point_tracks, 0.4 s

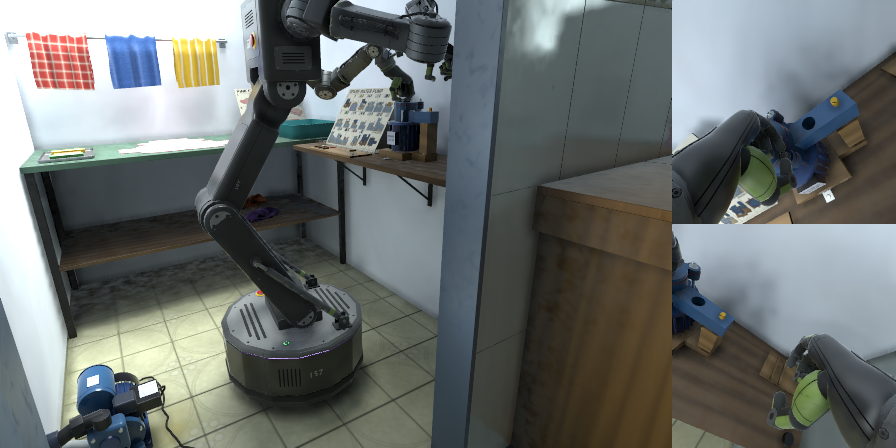R 323 -439 1256, 3 95 32, 87 -19 46, 23, tips 17 21 106, 17 73 107, 6 44 74, -10 40 66, -21 39 60. L 247 -451 1509, 3 95 32, -87 18 -46, 3, tips 18 -33 106, 19 -60 107, 6 -43 73, -10 -40 65, -22 -39 59. Base. Camera 1027, -3 -95 -32
0: (440.9, 39.6, 1.218)
1: (433.8, 81.9, 1.246)
2: (444.1, 81.6, 1.266)
3: (0.017, 0.021, 0.106)
4: (0.017, 0.073, 0.107)
5: (0.006, 0.044, 0.074)
6: (-0.010, 0.040, 0.066)
7: (-0.021, 0.039, 0.060)
10: (402.0, 67.8, 1.471)
11: (398.6, 102.3, 1.504)
12: (403.6, 102.1, 1.515)
13: (0.018, -0.033, 0.106)
14: (0.019, -0.060, 0.107)
15: (0.006, -0.043, 0.073)
16: (-0.010, -0.040, 0.065)
17: (-0.022, -0.039, 0.059)
base: (0.000, 0.000, 0.000)

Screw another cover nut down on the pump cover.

0: (440.4, 39.5, 1.220)
1: (433.3, 81.8, 1.247)
2: (443.8, 81.4, 1.268)
3: (0.017, 0.020, 0.106)
4: (0.017, 0.074, 0.108)
10: (402.6, 68.0, 1.472)
11: (398.8, 102.4, 1.514)
12: (404.1, 102.4, 1.507)
13: (0.018, -0.040, 0.102)
14: (0.020, -0.052, 0.104)
15: (0.006, -0.043, 0.068)
16: (-0.010, -0.040, 0.061)
17: (-0.020, -0.039, 0.054)
